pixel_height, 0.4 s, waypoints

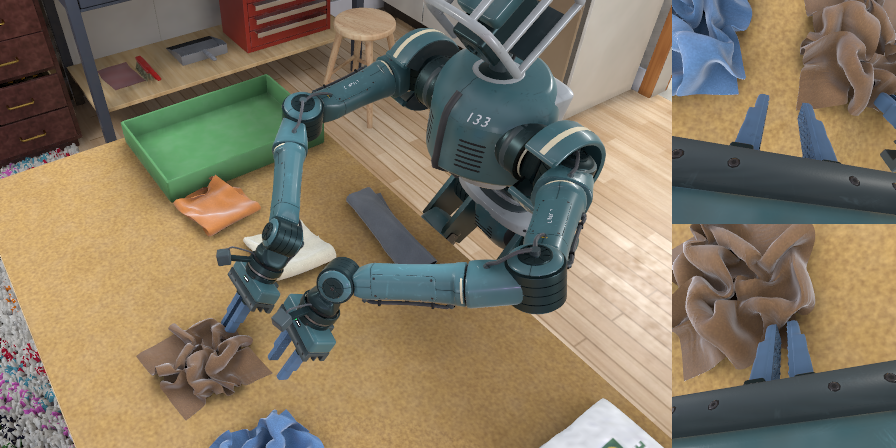R -199 981 754, -51 79 -35, -50 6 86, 9. L -92 937 633, -49 85 -19, -43 -5 90, 32. Base. Camera 999, 0 69 73, 100 -1 0

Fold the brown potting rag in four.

R230324015499500499491 L279363061 B500500500
